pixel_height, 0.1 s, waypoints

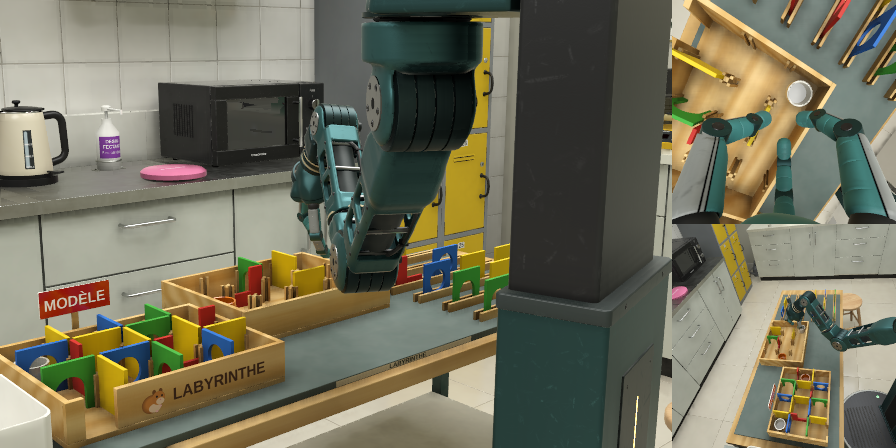R -11 349 1506, 17 96 21, 68 4 -73, 34, tips 0 -26 152, 22 13 152, -21 12 152. Base. Camera 486, 0 20 98, 100 0 0

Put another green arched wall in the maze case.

R373241137492501506501t500500500i500500500m500500500
